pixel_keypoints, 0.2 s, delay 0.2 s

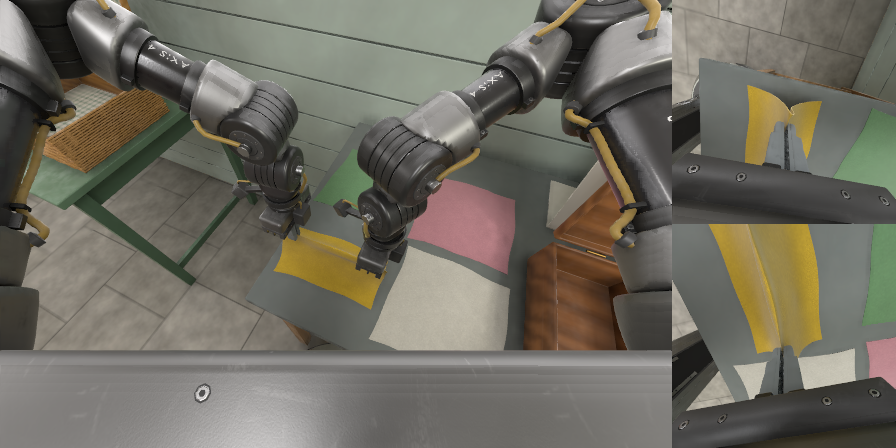R 77 86 533, 0 54 84, 41 -76 50, 2. L -96 21 575, 0 55 84, 41 -76 50, 2. Base. Head 0 57. Camera 584, 0 -54 -84

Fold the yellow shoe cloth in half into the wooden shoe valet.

R548497416537552435539542430 L444441426457489443451505435 B500500500
